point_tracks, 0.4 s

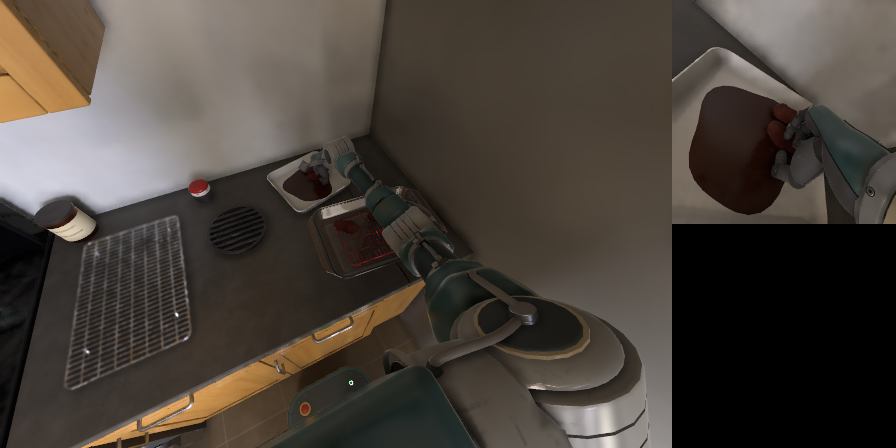R -58 -167 885, -2 54 84, -47 -75 47, 10, tips 18 29 107, 18 65 108, 6 43 74, -10 40 66, -22 39 59. Base. Head -25 55. Camera 1551, 0 -57 -82
0: (317.8, 151.2, 0.784)
1: (320.8, 179.9, 0.878)
2: (317.2, 174.5, 0.892)
3: (0.018, 0.029, 0.107)
4: (0.018, 0.065, 0.108)
5: (0.006, 0.043, 0.074)
6: (-0.010, 0.040, 0.066)
7: (-0.022, 0.039, 0.059)
base: (0.000, 0.000, 0.000)
head: (-0.437, 0.959)

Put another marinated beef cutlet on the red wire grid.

0: (318.0, 154.5, 0.793)
1: (321.0, 182.6, 0.887)
2: (317.4, 177.0, 0.902)
3: (0.018, 0.028, 0.107)
4: (0.017, 0.064, 0.108)
5: (0.007, 0.043, 0.074)
7: (-0.021, 0.039, 0.058)
head: (-0.436, 0.959)
